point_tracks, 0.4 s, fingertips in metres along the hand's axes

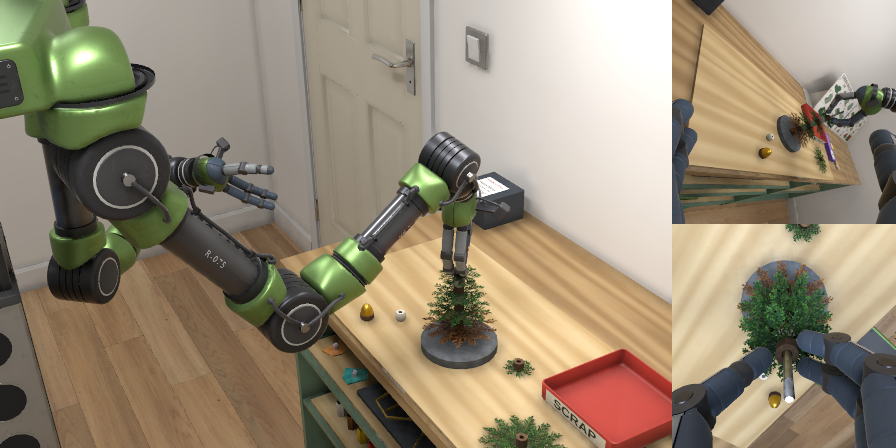R 216 68 1571, 6 88 47, -35 46 -82, 18, tips 0 -18 146, 12 18 146, -12 17 147. L -137 -77 1805, 98 21 -6, 3 -38 -92, 126, tips 0 75 145, 12 -74 147, -12 -74 147. Base. Camera 1005, -6 -88 -48
0: (458.9, 200.3, 1.514)
1: (461.2, 256.3, 1.586)
2: (455.9, 267.1, 1.555)
3 thumb: (0.000, -0.018, 0.146)
4 index: (0.012, 0.018, 0.146)
5 middle: (-0.012, 0.017, 0.147)
10: (209.2, 172.3, 1.812)
11: (265.5, 168.9, 1.738)
12: (268.3, 199.7, 1.873)
13 thumb: (0.000, 0.075, 0.145)
14 index: (0.012, -0.074, 0.147)
15 middle: (-0.012, -0.074, 0.147)
base: (0.000, 0.000, 0.000)

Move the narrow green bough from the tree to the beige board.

0: (458.7, 202.6, 1.517)
1: (460.3, 260.2, 1.583)
2: (456.8, 267.3, 1.563)
3 thumb: (0.000, -0.011, 0.146)
4 index: (0.012, 0.012, 0.146)
5 middle: (-0.012, 0.009, 0.147)
10: (209.2, 172.3, 1.812)
11: (265.6, 168.9, 1.738)
12: (268.4, 199.7, 1.873)
